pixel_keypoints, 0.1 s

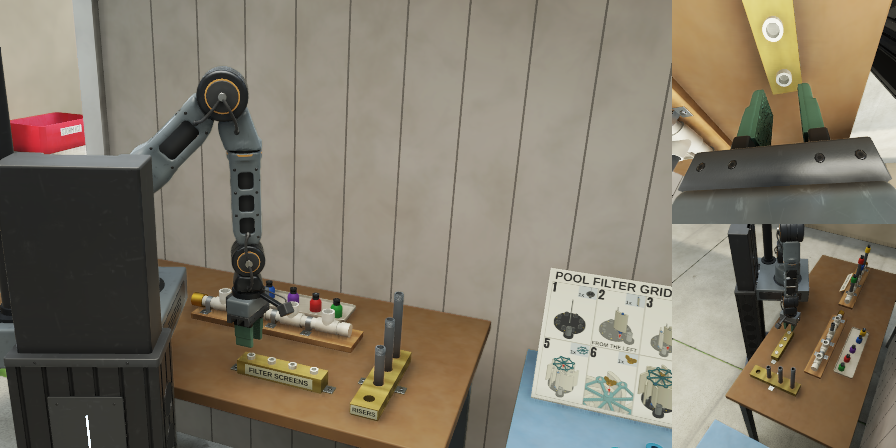R -190 246 1431, -3 95 31, -37 28 -89, 30. Base. Camera 774, 3 -95 -31

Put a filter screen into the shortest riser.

R412599502419666502408682502 B500500500
